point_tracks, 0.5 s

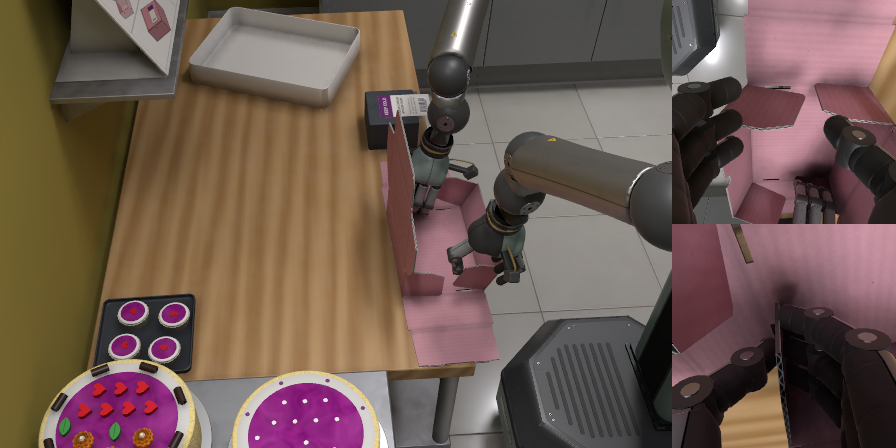R 155 -42 1602, -21 68 70, -8 70 -71, 0, tips 0 -9 143, 23 4 147, 0 5 146, -23 6 145. L 249 75 1376, -11 55 83, -99 1 -13, 56, tips 0 37 145, 23 -36 147, 0 -36 147, -23 -36 147. Base. Camera 1992, -2 -69 -73
0: (429.1, 158.2, 1.518)
1: (411.7, 198.7, 1.609)
2: (411.6, 205.5, 1.595)
3: (0.000, -0.009, 0.143)
4: (0.023, 0.004, 0.147)
5: (0.000, 0.005, 0.146)
6: (-0.023, 0.006, 0.145)
10: (497.7, 229.1, 1.277)
11: (457.3, 266.6, 1.371)
12: (499.4, 266.1, 1.381)
13: (0.000, 0.037, 0.145)
14: (0.023, -0.036, 0.147)
15: (0.000, -0.036, 0.147)
16: (-0.023, -0.036, 0.147)
base: (0.000, 0.000, 0.000)

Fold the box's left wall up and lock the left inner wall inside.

0: (429.0, 163.5, 1.528)
1: (412.3, 203.5, 1.620)
2: (412.2, 210.2, 1.605)
3: (0.000, 0.010, 0.134)
4: (0.023, -0.009, 0.141)
5: (0.000, -0.006, 0.141)
6: (-0.023, -0.004, 0.142)
10: (547.5, 310.7, 1.221)
11: (492.4, 318.0, 1.329)
12: (540.3, 321.5, 1.343)
13: (0.000, 0.043, 0.145)
14: (0.023, -0.040, 0.147)
15: (0.000, -0.041, 0.147)
16: (-0.023, -0.040, 0.146)
